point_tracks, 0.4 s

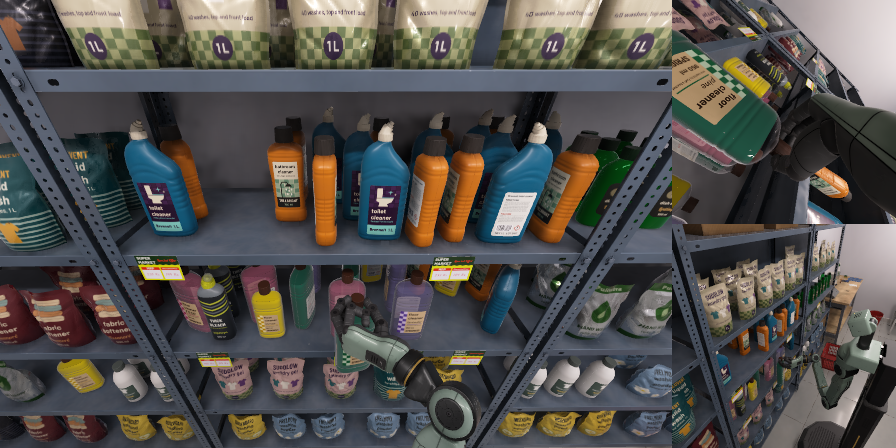R 49 188 619, -7 -55 83, -100 4 -6, 25, tips 21 34 148, 31 78 149, 8 78 150, -14 51 68. Base. Head 0 31. Camera 1512, 0 -85 -52
0: (364.7, 353.5, 0.519)
1: (365.9, 303.3, 0.620)
2: (346.7, 304.5, 0.618)
3: (0.021, 0.034, 0.148)
4: (0.031, 0.078, 0.149)
5: (0.008, 0.078, 0.150)
6: (-0.014, 0.051, 0.068)
base: (0.000, 0.000, 0.000)
head: (0.000, 0.550)

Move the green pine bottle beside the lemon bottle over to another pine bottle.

0: (320.1, 341.0, 0.540)
1: (330.8, 295.0, 0.639)
2: (318.3, 294.6, 0.640)
3: (0.019, 0.059, 0.140)
4: (0.029, 0.064, 0.145)
5: (0.008, 0.065, 0.145)
